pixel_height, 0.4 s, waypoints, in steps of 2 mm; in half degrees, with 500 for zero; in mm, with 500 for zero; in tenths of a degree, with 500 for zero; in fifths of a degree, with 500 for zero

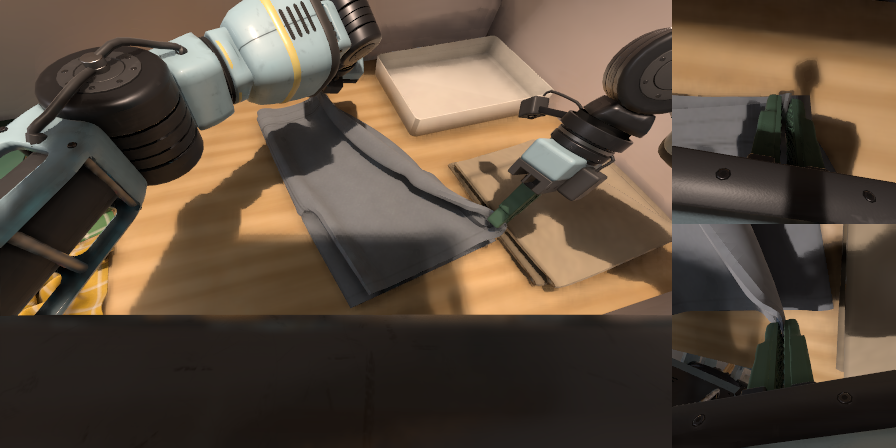R 251 339 192, -30 92 -26, 85 38 37, 4. L -35 356 540, -28 78 56, 96 17 23, 7. Base. Head 0 62. Camera 1215, 0 88 47, 100 0 0

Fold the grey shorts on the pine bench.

R493225420503500498498 L326092417500500503497 B500500500
